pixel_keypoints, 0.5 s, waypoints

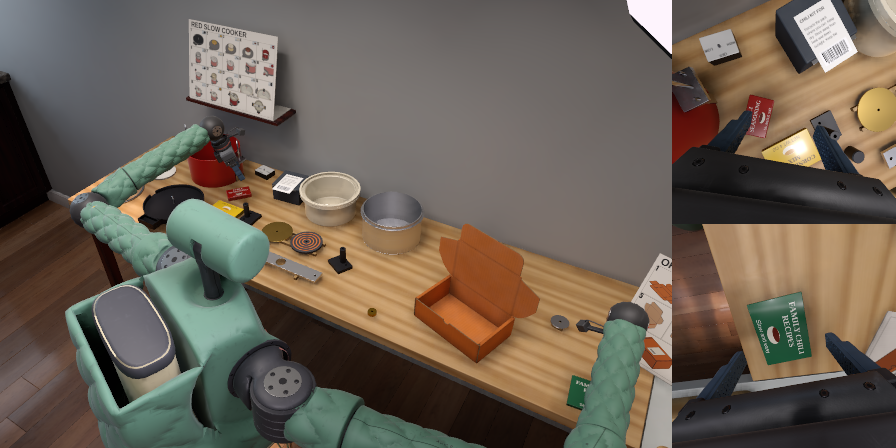R 680 387 1422, 3 78 62, 44 -56 70, 110. L -371 -202 2132, 35 67 66, 33 57 -75, 86. Base. Camera 1289, -2 -79 -62

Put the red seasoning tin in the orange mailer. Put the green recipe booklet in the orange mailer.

R778679500761754500767697500 L380394529397439528393418527 B500500500
